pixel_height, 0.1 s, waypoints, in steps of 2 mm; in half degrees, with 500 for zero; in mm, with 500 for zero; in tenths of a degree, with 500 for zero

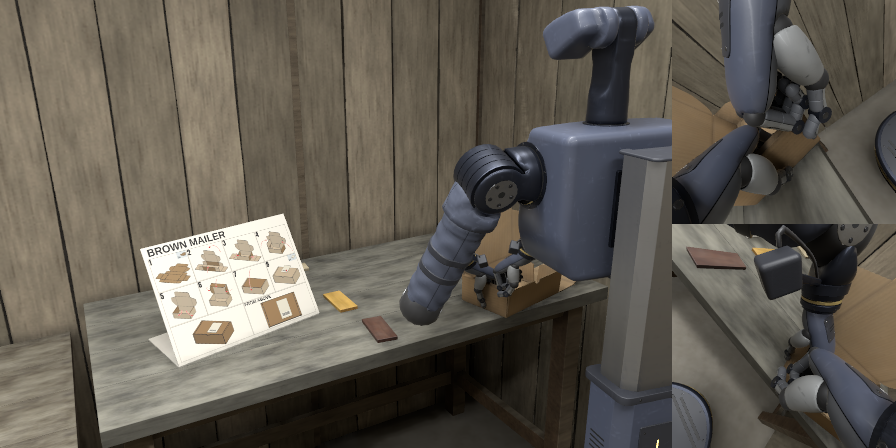R 432 658 1400, 12 99 -12, -65 17 75, 0, tips 35 65 102, 21 42 64, 5 40 63, -10 38 59, -22 37 54. L 383 701 1469, -1 100 0, -91 -1 -42, 6, tips 15 -43 123, 21 -65 125, 4 -63 124, -12 -61 121, -27 -62 109. Base. Camera 1522, -1 30 96, 100 4 0

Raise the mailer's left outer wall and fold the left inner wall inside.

R511306420493498496500t499500500i500500500m500508511r500500500l500500500 L484303409499500500494t500498500i500502499m500501500r500500500l500500500 B500500500
